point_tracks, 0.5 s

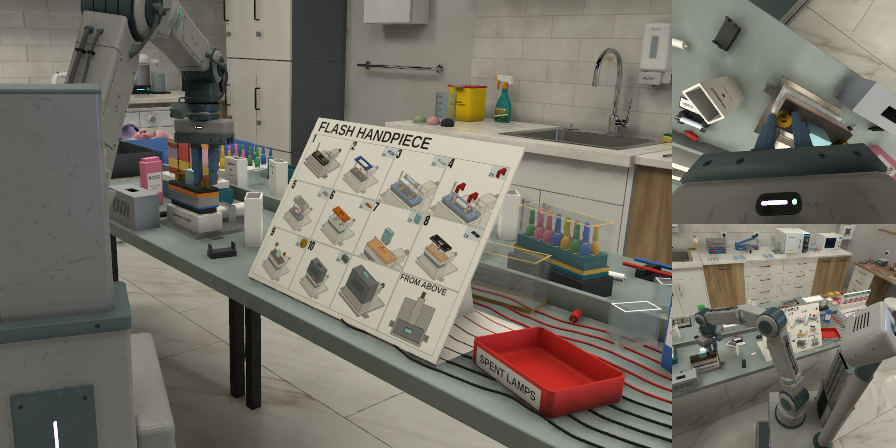R -266 -93 1381, -2 97 25, -96 -9 26, 21. Base. Camera 384, 2 -97 -25
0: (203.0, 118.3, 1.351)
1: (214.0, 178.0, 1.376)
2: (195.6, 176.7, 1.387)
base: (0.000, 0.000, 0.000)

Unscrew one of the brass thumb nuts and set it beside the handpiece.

0: (203.4, 118.3, 1.351)
1: (216.7, 178.3, 1.375)
2: (193.1, 176.6, 1.387)
